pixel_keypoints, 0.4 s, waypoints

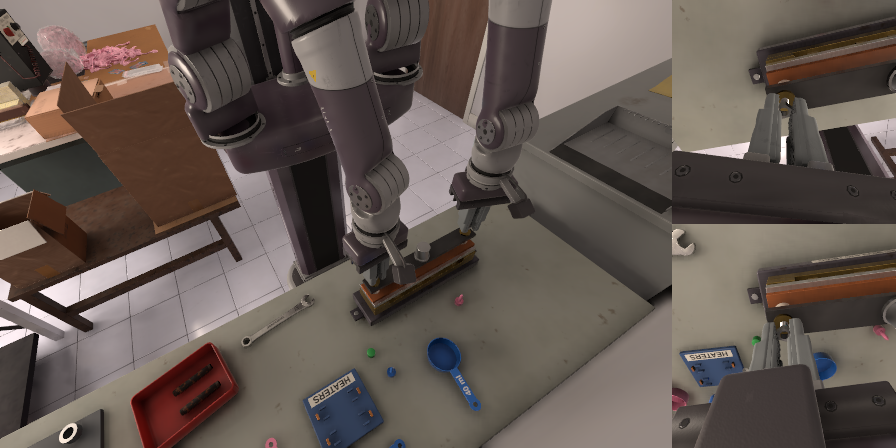R 71 91 555, 8 64 76, 85 -45 28, 12. L 269 -2 611, 10 64 77, -99 13 1, 12. Base. Camera 1436, -9 -65 -76

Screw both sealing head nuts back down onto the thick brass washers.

R538517513533579514541572508 L647437510625502509635500509 B500500500
